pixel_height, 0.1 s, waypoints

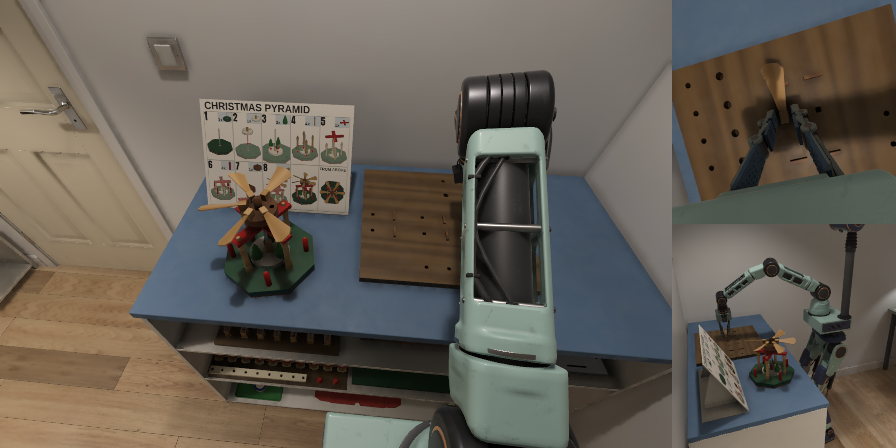R 387 627 607, 33 94 -5, -9 -2 -100, 26. Base. Head 5 48. Camera 680, 0 74 67, 100 0 0

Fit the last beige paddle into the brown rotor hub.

R476211053500500500474 B500500500 E500500
